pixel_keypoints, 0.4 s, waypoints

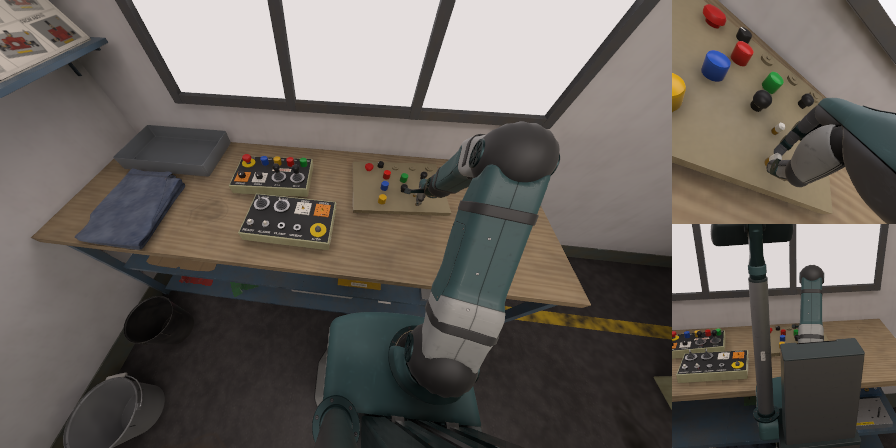R 333 -93 904, 0 57 82, 29 -79 54, 0, tips 15 35 124, 16 57 125, 6 43 68. Base. Camera 747, 0 -57 -82

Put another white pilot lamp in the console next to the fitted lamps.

R571431462563466470563462464t501510497i501490497m500500496 B500500500
